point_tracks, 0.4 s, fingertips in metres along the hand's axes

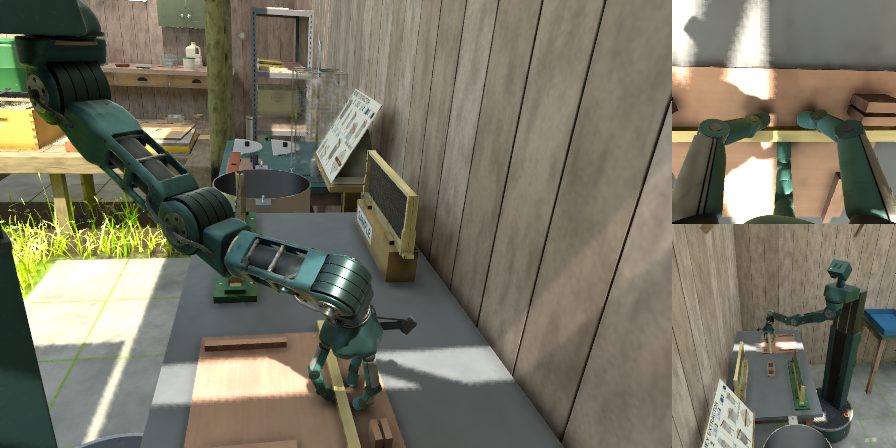R 18 269 760, -6 92 38, -34 34 -88, 38, tips 0 -28 152, 23 13 152, -23 14 152. Base. Camera 554, 5 -92 -38
0: (351.0, 326.9, 0.715)
1: (351.4, 378.0, 0.786)
2: (340.1, 401.3, 0.735)
3 thumb: (0.000, -0.028, 0.152)
4 index: (0.023, 0.013, 0.152)
5 middle: (-0.023, 0.014, 0.152)
base: (0.000, 0.000, 0.000)

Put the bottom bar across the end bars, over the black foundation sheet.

0: (350.8, 327.9, 0.716)
1: (350.1, 381.1, 0.781)
2: (341.1, 399.5, 0.741)
3 thumb: (0.000, -0.021, 0.152)
4 index: (0.017, 0.010, 0.152)
5 middle: (-0.018, 0.011, 0.152)
